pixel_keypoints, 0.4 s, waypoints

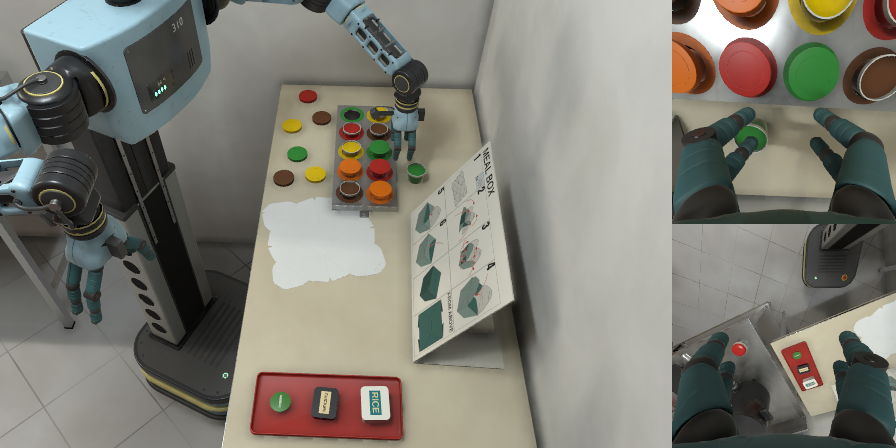R -352 88 920, 0 65 76, 44 -69 58, 112, tips 19 -66 131, 19 66 131, -19 66 131, -19 -66 131. L 177 -211 1563, -1 64 76, -1 -76 64, 60, tips 19 38 131, 19 -38 131, -19 -38 131, -19 38 131. Base. Camera 1134, 0 -64 -76

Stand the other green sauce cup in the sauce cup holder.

R255511500 L585351482579387485581421481t501500500i500500500r500500501 B500500500
